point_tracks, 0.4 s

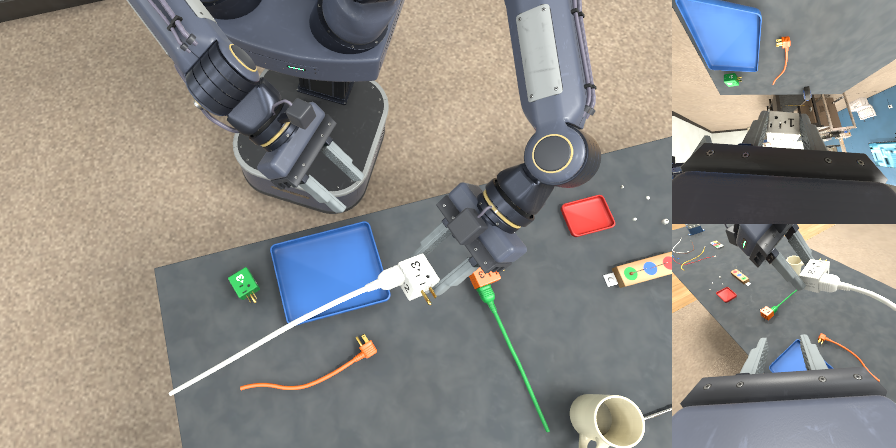R 13 -50 703, 68 57 46, -47 82 -33, 46. L 128 65 671, -58 63 51, 44 77 -46, 44. Camera 936, -1 -29 -96
0: (283.1, 133.3, 0.648)
1: (354.3, 170.1, 0.714)
2: (333.1, 206.6, 0.692)
10: (493.8, 214.0, 0.610)
11: (441.0, 289.8, 0.656)
12: (416.2, 251.6, 0.685)

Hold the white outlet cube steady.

0: (276.9, 142.9, 0.664)
1: (354.6, 174.3, 0.714)
2: (328.8, 211.3, 0.711)
10: (498.0, 240.5, 0.588)
11: (454.1, 318.3, 0.640)
12: (423.5, 288.8, 0.656)
